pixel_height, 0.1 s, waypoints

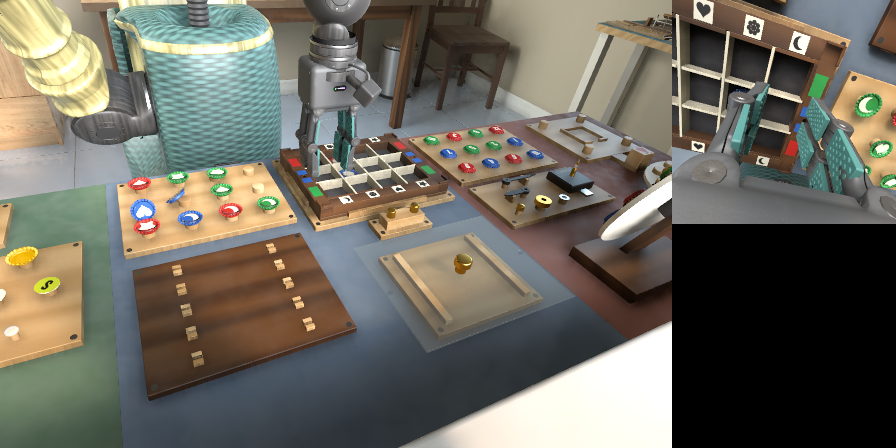R 7 321 585, 0 100 0, -91 0 -42, 43. Camera 381, 4 61 79, 100 -7 0

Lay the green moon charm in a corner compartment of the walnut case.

R277169060501501500501
